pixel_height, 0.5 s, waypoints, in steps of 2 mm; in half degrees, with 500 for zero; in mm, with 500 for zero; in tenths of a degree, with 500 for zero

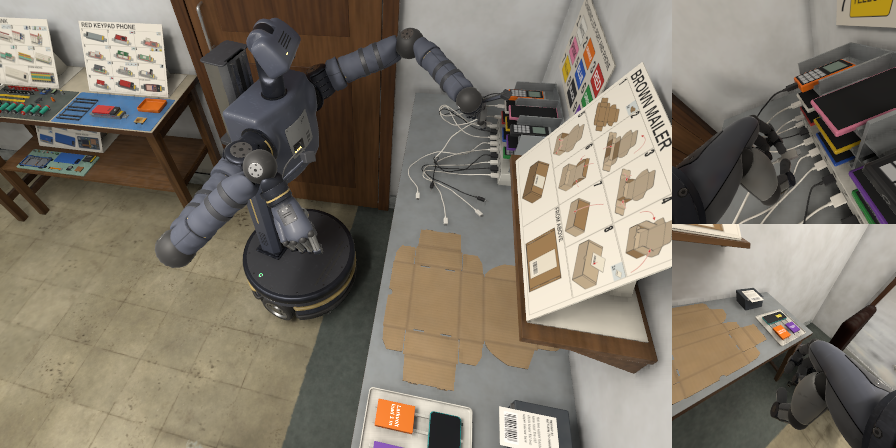R -93 764 573, 32 94 10, 30 0 -95, 13, tips 17 28 106, 17 67 108, 6 43 74, -10 40 66, -22 39 60. L 447 890 1142, 35 94 0, -19 7 -98, 2, tips 18 -34 106, 19 -57 109, 7 -46 62, -10 -43 55, -22 -42 50. Base. Camera 1804, -5 77 63, 100 6 0

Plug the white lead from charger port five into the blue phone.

R316242520500500500501t500499500i500501499m500500500r500500500l500500500 L490133432501495501498t501488493i503513492m500500501r500500500l501500501 B500500500
